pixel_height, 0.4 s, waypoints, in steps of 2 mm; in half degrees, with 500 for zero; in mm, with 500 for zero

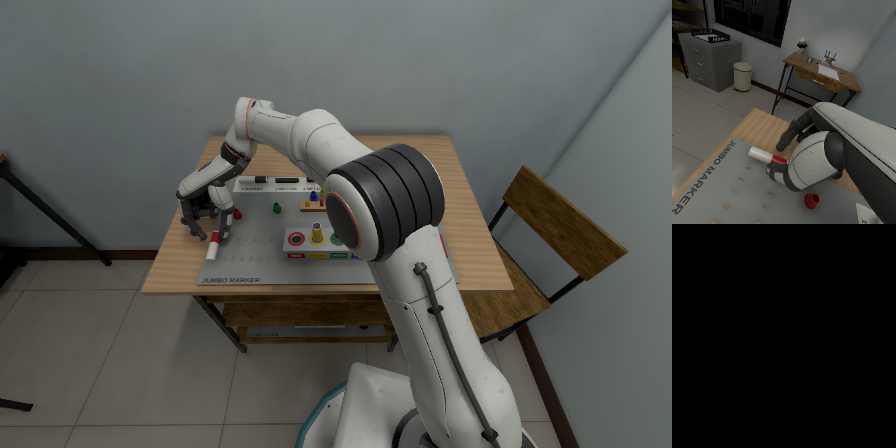R -301 567 439, -1 95 -31, -100 -3 -4, 6, tips 30 44 177, 30 91 178, 8 51 103, -13 47 96, -28 48 88. Camera 1435, 0 78 63, 100 0 0

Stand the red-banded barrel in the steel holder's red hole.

R215235424500500500499t500500500m500500500r500500499l501500501
